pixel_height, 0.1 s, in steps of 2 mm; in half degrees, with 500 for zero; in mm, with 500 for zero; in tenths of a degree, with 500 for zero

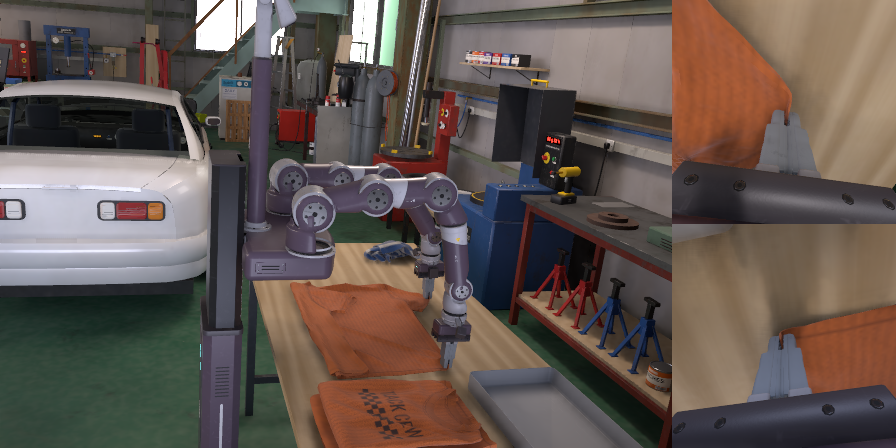R 365 813 1567, -3 100 -1, -97 -3 -23, 3. L 381 808 2052, 4 100 1, 97 -4 24, 3. Base. Camera 1654, 2 27 96, 100 -7 0

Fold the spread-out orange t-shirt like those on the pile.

R447361421500500498498 L429293424501500497498 B500500500
